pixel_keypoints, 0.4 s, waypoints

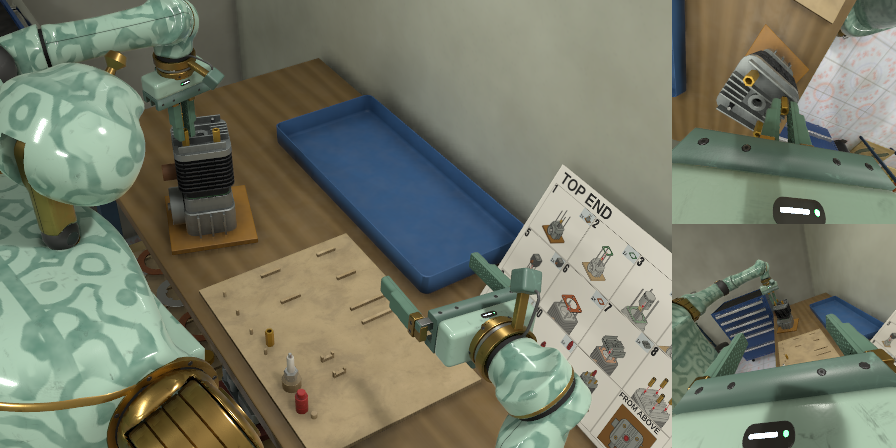R 115 61 1052, -44 -52 74, 90 -21 38, 110. L -263 -161 1566, 0 77 64, -75 42 -51, 11. Base. Camera 1109, -1 -77 -64

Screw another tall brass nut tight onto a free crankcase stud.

R656670500548598499644558500 L341275503344369505354363501 B500499500
